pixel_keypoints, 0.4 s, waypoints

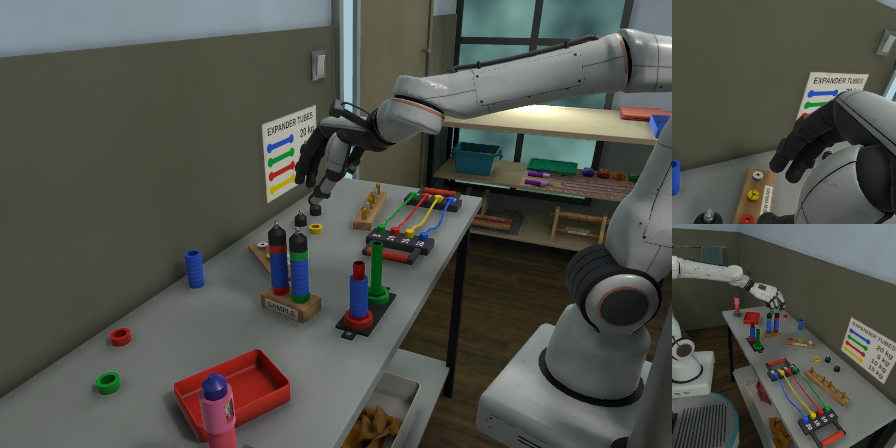R -48 -72 956, -46 76 47, -28 -62 73, 44, tips 21 34 176, 34 99 178, 9 99 178, -14 57 94, -30 55 84. Base. Camera 567, -1 -91 -41

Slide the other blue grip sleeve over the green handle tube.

R434377530400456526402431524t500500500i500499500m500499500r500500499l500500500 B500500500
